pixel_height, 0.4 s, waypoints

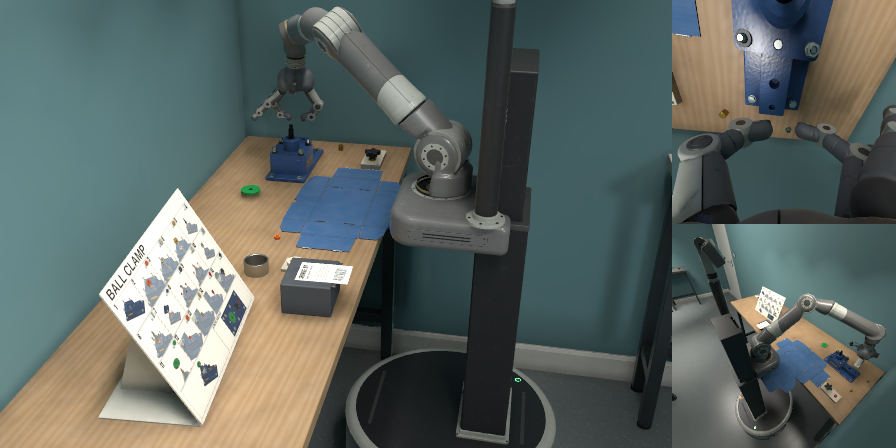R -131 834 2357, -2 100 9, -99 -4 12, 27, tips 0 -26 158, 30 124 157, 0 24 160, -30 123 159. Base. Camera 953, 0 45 89, 100 1 0

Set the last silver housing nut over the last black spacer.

R294125061506499495499t500500500i500500501m500500499r500504496
